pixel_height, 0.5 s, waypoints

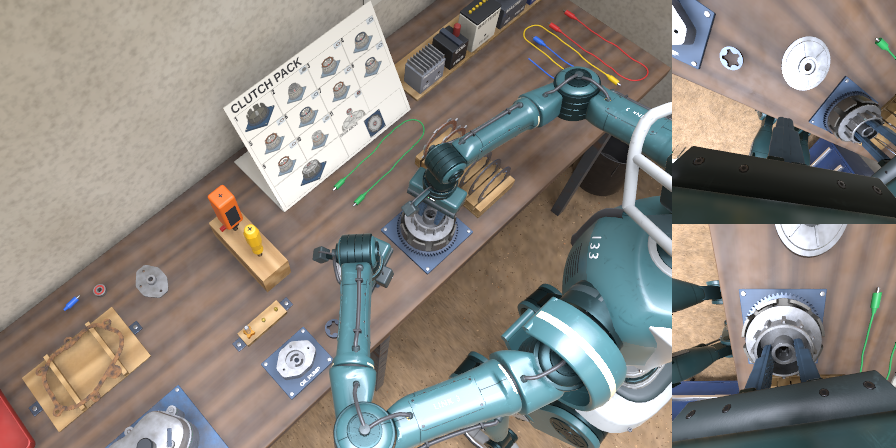R 158 1239 612, -4 100 -2, -83 -2 56, 29. L 32 1183 439, 16 98 12, 47 -18 86, 0. Base. Camera 1328, -3 90 43, 100 4 0

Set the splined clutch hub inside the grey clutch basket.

R429218063500500500471 L374280145500500500501
